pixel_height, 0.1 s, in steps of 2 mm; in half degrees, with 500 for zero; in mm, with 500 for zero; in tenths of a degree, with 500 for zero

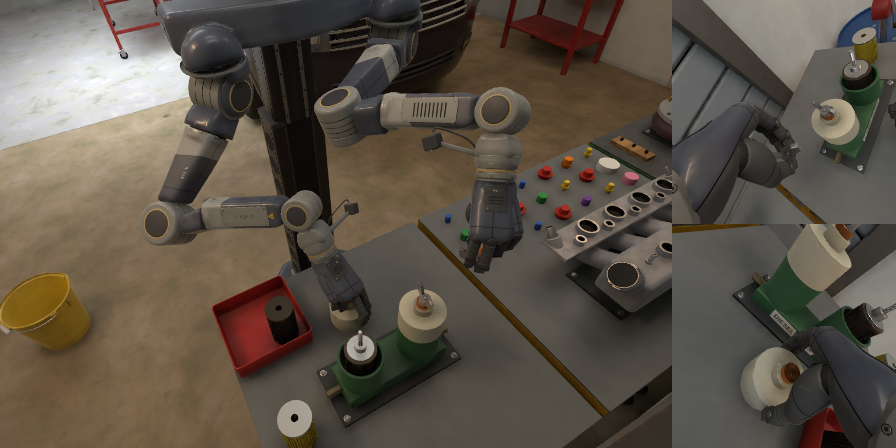R -14 734 473, -1 100 1, 62 1 -78, 80, tips 14 0 124, 24 94 126, 6 94 125, -10 43 56, -22 42 51. L 202 533 428, 0 100 0, 16 0 99, 12, tips 16 -32 124, 23 -58 125, 6 -59 125, -10 -43 56, -22 -41 51. Base. Camera 1622, -4 72 70, 100 6 0

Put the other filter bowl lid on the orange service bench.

R347300448500500500505t500498500i500504500m500504500r500500500l501499501 L472256545500500500488t500490497i500505499m500507497r500500500l500500500
